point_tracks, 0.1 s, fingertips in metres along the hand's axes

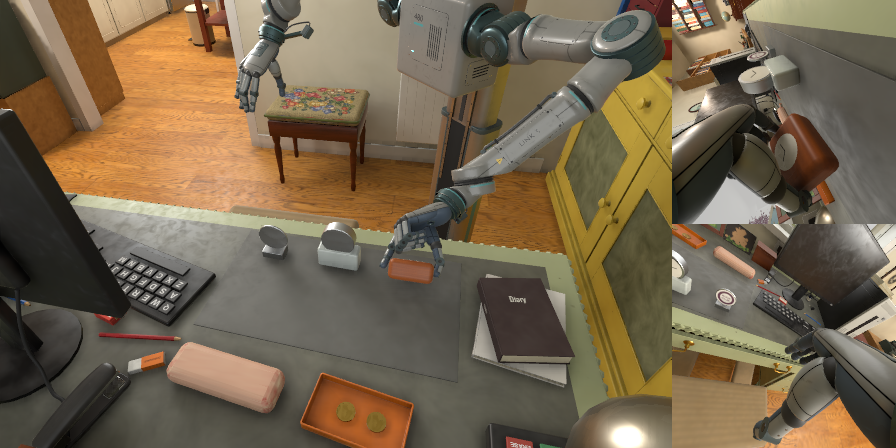R -176 -314 1007, 3 75 67, -61 54 -58, 93, tips 15 -10 122, 21 103 119, 4 105 123, -13 105 119, -28 101 98. L 142 82 769, -18 91 -36, 98 12 -19, 53, tips 16 3 122, 16 -98 120, 7 -32 71, -8 -28 65, -17 -31 57. Camera 1410, -3 -75 -66
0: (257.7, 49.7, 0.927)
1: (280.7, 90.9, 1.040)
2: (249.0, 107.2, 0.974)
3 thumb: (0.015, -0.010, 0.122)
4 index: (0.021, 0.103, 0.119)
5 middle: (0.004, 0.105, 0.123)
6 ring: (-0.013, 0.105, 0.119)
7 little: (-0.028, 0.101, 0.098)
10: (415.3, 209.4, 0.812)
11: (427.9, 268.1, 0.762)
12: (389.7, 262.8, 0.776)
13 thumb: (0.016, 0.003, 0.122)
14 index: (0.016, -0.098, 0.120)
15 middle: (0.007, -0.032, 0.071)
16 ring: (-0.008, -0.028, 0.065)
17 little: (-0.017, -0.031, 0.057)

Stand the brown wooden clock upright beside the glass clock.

0: (257.8, 49.7, 0.927)
1: (280.8, 91.0, 1.040)
2: (249.1, 107.2, 0.974)
10: (415.8, 207.3, 0.846)
11: (425.0, 259.5, 0.781)
12: (395.1, 255.6, 0.792)
13 thumb: (0.015, -0.011, 0.123)
14 index: (0.015, -0.090, 0.122)
16 ring: (-0.008, -0.028, 0.064)
17 little: (-0.016, -0.030, 0.058)
